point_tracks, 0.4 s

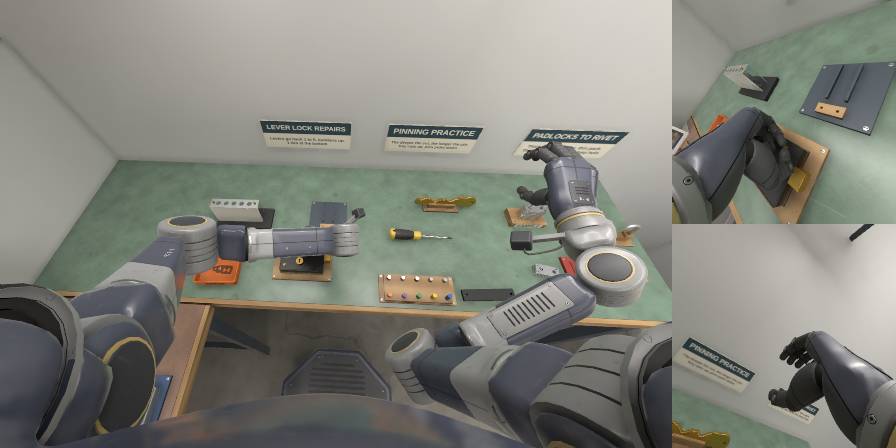R 382 -100 514, 8 -31 95, 7 -95 -31, 50, tips 15 14 124, 21 79 126, 4 79 125, -12 80 122, -28 82 109. L -63 76 784, 0 53 85, 80 51 -32, 0, tips 18 -36 105, 19 -55 108, 6 -43 71, -10 -40 63, -21 -39 58. Base. Head 3 58. Camera 738, 0 -53 -85
0: (574.5, 182.5, 0.401)
1: (521.5, 190.3, 0.525)
2: (532.1, 154.7, 0.503)
3: (0.015, 0.014, 0.124)
4: (0.021, 0.079, 0.126)
5: (0.004, 0.079, 0.125)
6: (-0.012, 0.080, 0.122)
7: (-0.028, 0.082, 0.109)
10: (311.3, 227.8, 0.682)
11: (316.8, 249.8, 0.781)
12: (311.7, 246.2, 0.787)
13: (0.018, -0.036, 0.105)
14: (0.019, -0.055, 0.108)
15: (0.006, -0.043, 0.071)
16: (-0.010, -0.040, 0.063)
17: (-0.021, -0.039, 0.058)
base: (0.000, 0.000, 0.000)
head: (0.054, 1.012)

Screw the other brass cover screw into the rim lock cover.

0: (573.9, 182.2, 0.401)
1: (521.0, 190.1, 0.525)
2: (531.6, 154.5, 0.503)
4: (0.021, 0.080, 0.126)
7: (-0.027, 0.082, 0.109)
10: (311.2, 227.2, 0.683)
11: (314.5, 250.3, 0.780)
12: (314.7, 244.4, 0.791)
13: (0.018, -0.041, 0.105)
14: (0.020, -0.049, 0.105)
15: (0.006, -0.044, 0.068)
16: (-0.010, -0.041, 0.060)
17: (-0.021, -0.040, 0.056)
